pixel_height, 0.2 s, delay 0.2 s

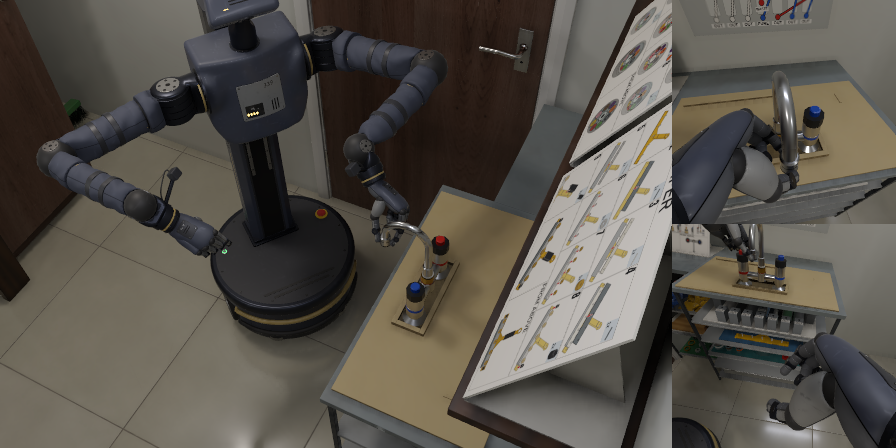R -380 1414 1121, 30 87 39, 79 0 -61, 20, tips 15 22 124, 15 72 125, 6 43 74, -10 41 66, -21 39 59. L 27 1390 1079, -20 82 -54, -94 -1 34, 10, tips 15 -29 124, 15 -62 125, 6 -44 68, -10 -40 60, -21 -39 54. Base. Camera 1556, -5 77 63, 100 7 0

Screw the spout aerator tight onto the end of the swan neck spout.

R219237141500500500499t500500500i500499500m500500500r500500500l499500500 L384238166500403499490t501486496i502513496m500500496r500499497l500498497 B500500500
